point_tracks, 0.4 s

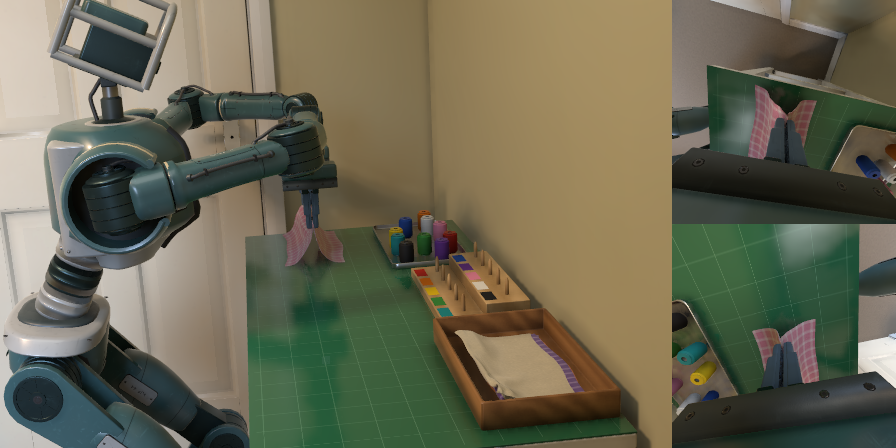R -49 -4 1981, 6 96 26, -99 8 -7, 2. L -66 -56 2185, 6 97 25, 99 -8 7, 2. Base. Camera 582, -6 -97 -25
0: (307.3, 163.5, 1.951)
1: (316.6, 220.4, 1.982)
2: (305.9, 221.3, 1.981)
10: (302.3, 146.0, 2.155)
11: (310.8, 197.9, 2.186)
12: (301.1, 198.7, 2.184)
base: (0.000, 0.000, 0.000)

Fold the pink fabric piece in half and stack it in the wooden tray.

0: (307.0, 149.2, 1.936)
1: (315.8, 206.8, 1.968)
2: (306.0, 207.6, 1.966)
10: (302.2, 132.8, 2.141)
11: (310.2, 185.3, 2.172)
12: (301.4, 186.0, 2.171)
